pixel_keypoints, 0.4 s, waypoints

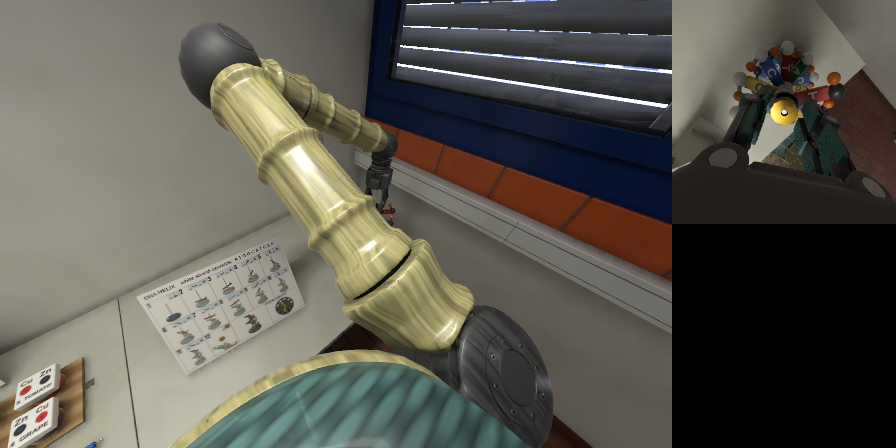R 150 -79 861, 0 73 69, 89 31 -32, 42. Base. Head -42 43. Camera 837, 0 -73 -68

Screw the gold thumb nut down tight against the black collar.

R542428501529469490545469512 B500500500
